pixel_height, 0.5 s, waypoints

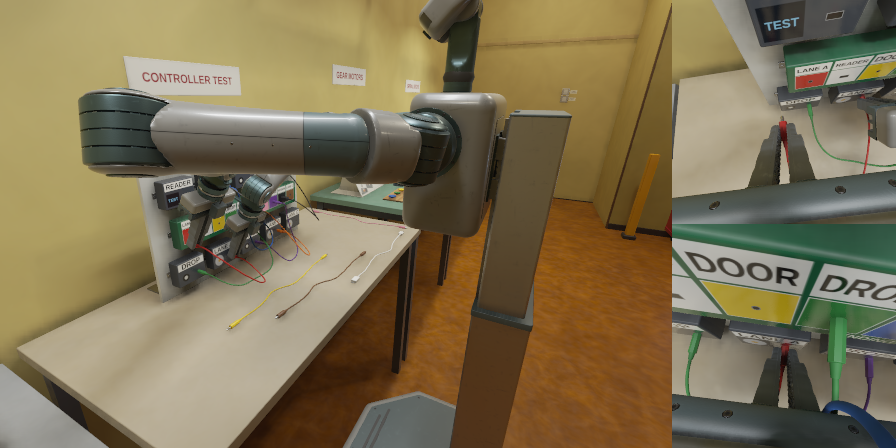R -333 489 1030, -41 88 23, 48 0 88, 10. L -369 363 834, -44 87 24, 48 0 88, 10. Base. Camera 564, 0 35 94, 100 -1 0

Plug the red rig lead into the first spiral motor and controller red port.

R234252076501500504490 L193242199500500500490 B501500500
